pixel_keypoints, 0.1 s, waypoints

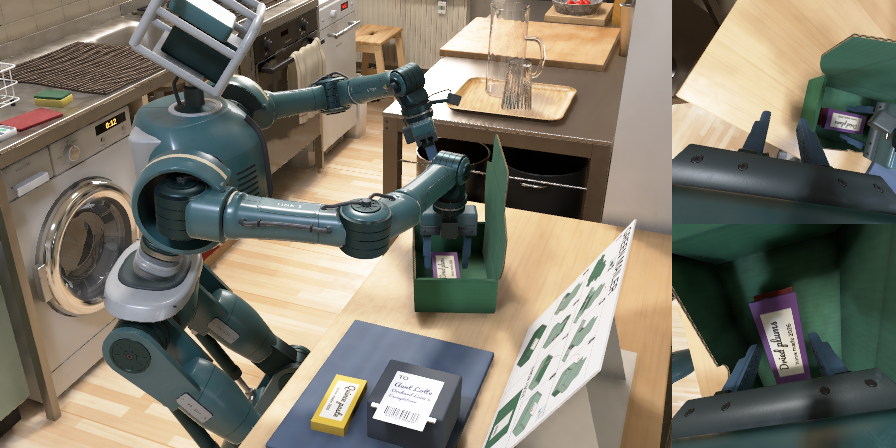R 226 77 1609, 2 88 47, 100 1 -7, 65. L 226 -122 1740, 35 90 27, -8 31 -95, 36. Base. Camera 1682, -2 -88 -47

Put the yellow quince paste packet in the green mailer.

R612458491588536491630536491 L583341500 B500500500
